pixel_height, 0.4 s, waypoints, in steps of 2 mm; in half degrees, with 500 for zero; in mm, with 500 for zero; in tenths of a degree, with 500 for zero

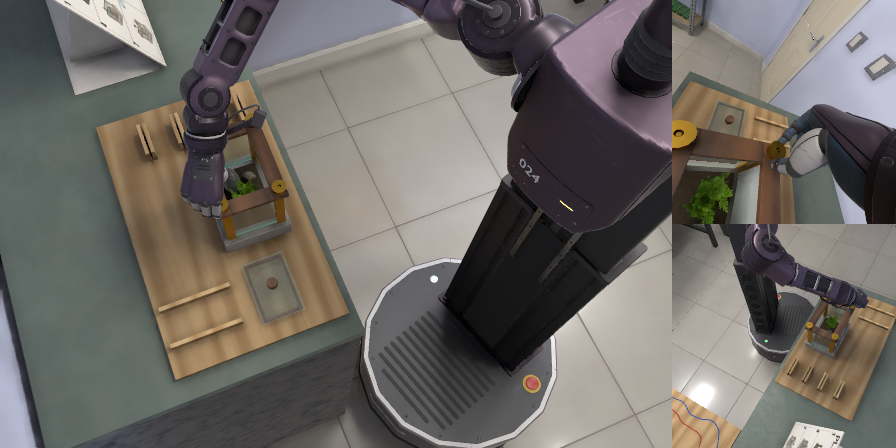R -165 1027 500, 0 100 0, -9 0 -100, 10, tips 9 23 105, 14 52 106, 6 37 59, -8 34 52, -18 34 48. Base. Camera 2066, 2 91 42, 100 -2 0

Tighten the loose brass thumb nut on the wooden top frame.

R218205520500500500508t504495500i498506500m500500500r500500500l500500500 B500500500
